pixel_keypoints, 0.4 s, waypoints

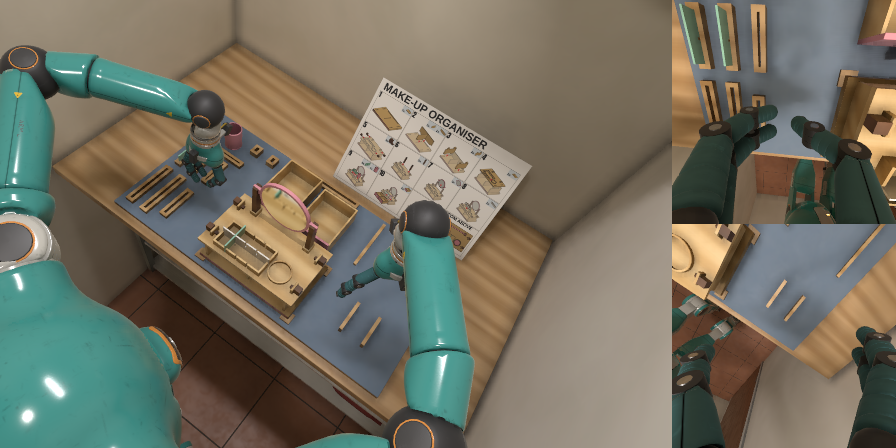R 90 126 867, -17 53 83, 98 -1 21, 126, tips 0 -81 142, 12 80 143, -12 79 144. L -308 -107 1081, -25 48 84, 80 59 -11, 14, tips 0 16 145, 12 -15 147, -12 -15 147. Base. Camera 1020, 17 -52 -84

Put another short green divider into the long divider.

R565554500t500500500m500501500 L358351578363402572355393571t500500500i500500500m500499500 B500500500
